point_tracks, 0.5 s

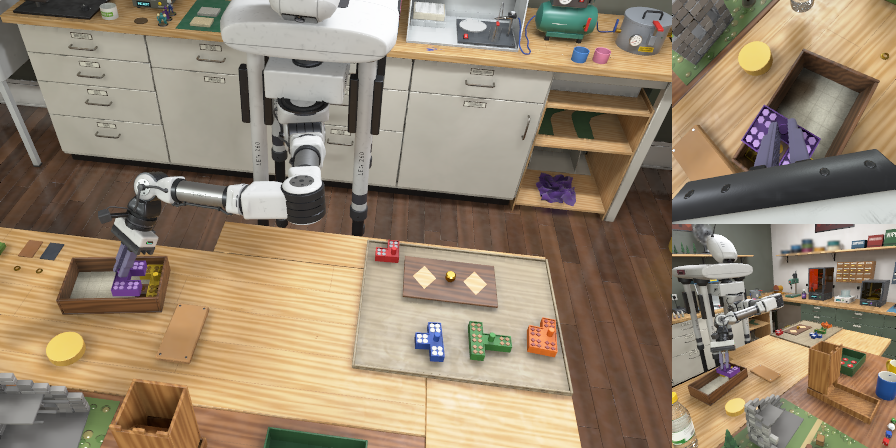R -512 109 1382, -42 87 26, -72 -49 49, 13. Base. Camera 1137, 3 -73 -68
0: (137.0, 224.7, 1.351)
1: (124.1, 272.2, 1.374)
2: (116.7, 264.9, 1.390)
base: (0.000, 0.000, 0.000)

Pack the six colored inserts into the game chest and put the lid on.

0: (139.6, 234.5, 1.373)
1: (125.5, 279.7, 1.399)
2: (121.1, 275.3, 1.409)
